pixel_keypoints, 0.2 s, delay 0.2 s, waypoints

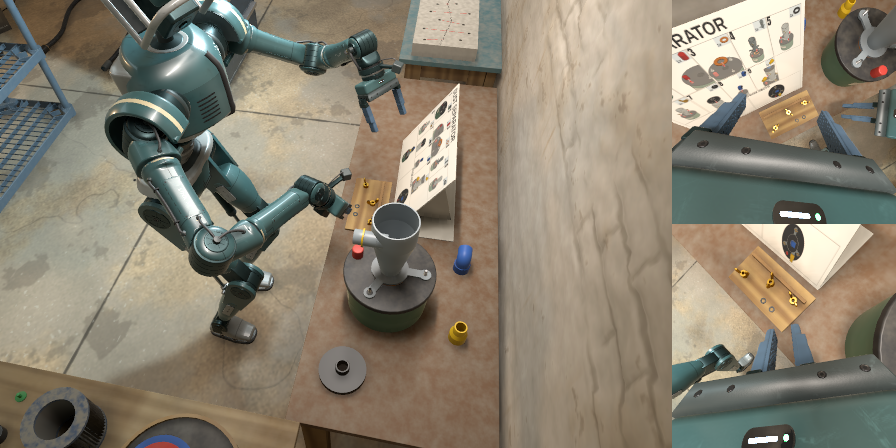R 22 -47 1378, 42 17 89, 71 54 -44, 21. L 144 -290 1348, 36 83 42, -75 53 -40, 100. Base. Camera 1198, -1 -62 -78

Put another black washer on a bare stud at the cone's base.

R495446557507455552517466553 L537281500535358500566328501 B500500500
